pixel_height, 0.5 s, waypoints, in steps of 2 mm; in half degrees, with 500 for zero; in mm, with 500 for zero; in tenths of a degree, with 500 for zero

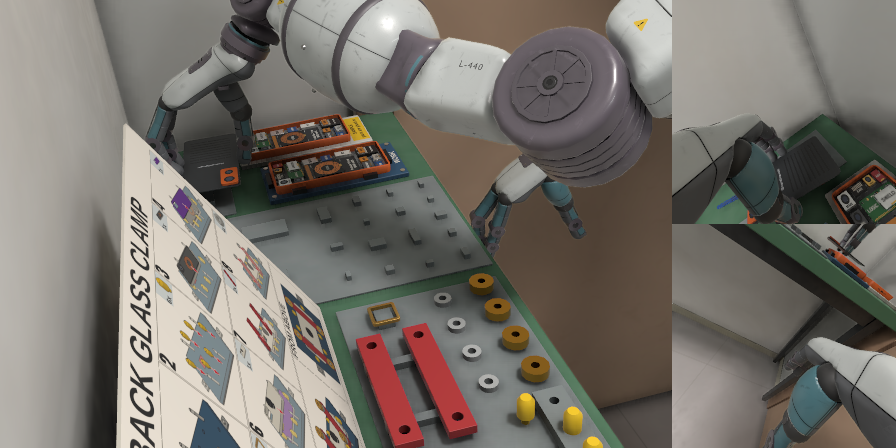R 226 731 1050, 9 100 2, -99 9 -4, 119, tips 21 -14 152, 30 130 154, 6 130 154. L -237 505 999, -3 100 0, 99 3 14, 73, tips 21 -11 153, 30 -104 155, 6 -104 155. Base. Camera 1407, -6 54 84, 99 11 0

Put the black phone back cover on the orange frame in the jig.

R531237338t500500500i500500500m500500500 L259145455499567499485t500494500i500505500m500501500 B500500500
